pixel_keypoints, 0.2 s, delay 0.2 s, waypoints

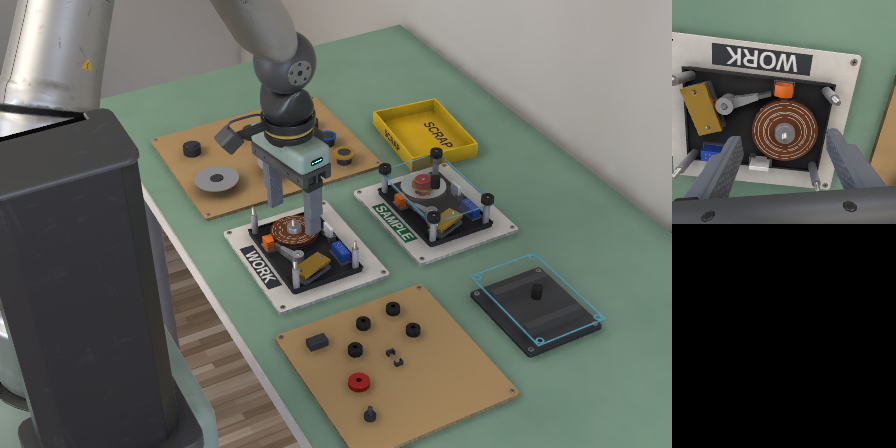R -57 -18 1357, 2 80 60, -63 -45 63, 73. Base. Camera 1657, -2 -80 -60

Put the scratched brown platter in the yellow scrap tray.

R454377506478513506437466506 B500500500
